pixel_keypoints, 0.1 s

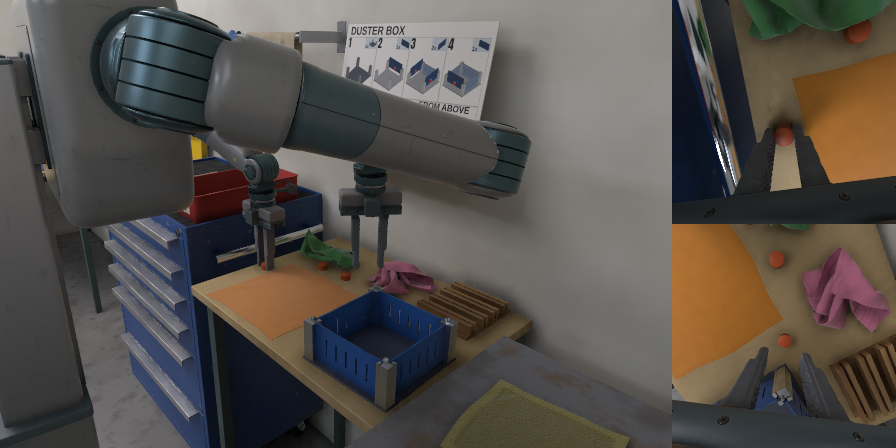R 71 84 1089, -1 93 36, 100 -2 8, 43. L -187 105 1305, 0 93 36, 67 27 -70, 25. Base. Camera 1428, 1 -93 -36

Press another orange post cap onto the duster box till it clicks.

R532488505 L427494500433560503426554498 B500500500
